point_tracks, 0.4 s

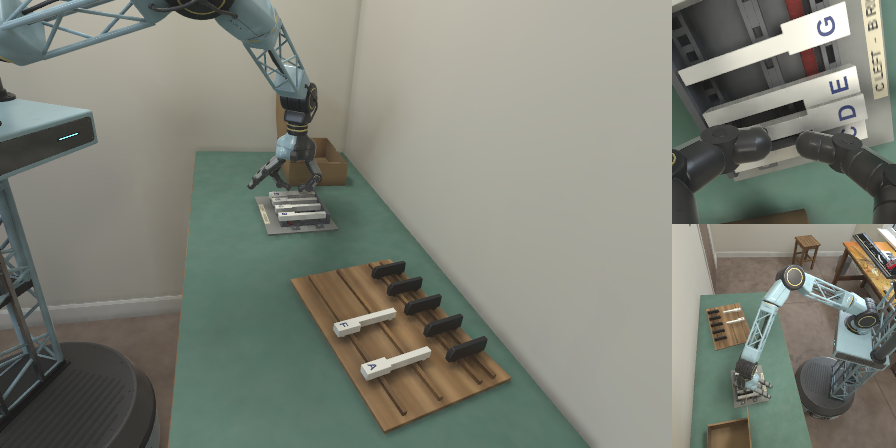R -127 -104 1220, -9 88 47, -99 -11 0, 18, tips 0 -22 158, 30 124 157, 0 19 160, -30 125 157. Base. Camera 555, 10 -88 -47
0: (295.2, 150.8, 1.164)
1: (299.6, 189.3, 1.220)
2: (287.1, 188.0, 1.220)
3: (0.000, -0.022, 0.158)
4: (0.030, 0.124, 0.157)
5: (0.000, 0.019, 0.160)
6: (-0.030, 0.125, 0.157)
base: (0.000, 0.000, 0.000)

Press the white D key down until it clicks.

0: (294.8, 152.8, 1.167)
1: (299.2, 190.3, 1.229)
2: (287.0, 190.9, 1.218)
4: (0.030, 0.124, 0.158)
5: (0.000, 0.020, 0.160)
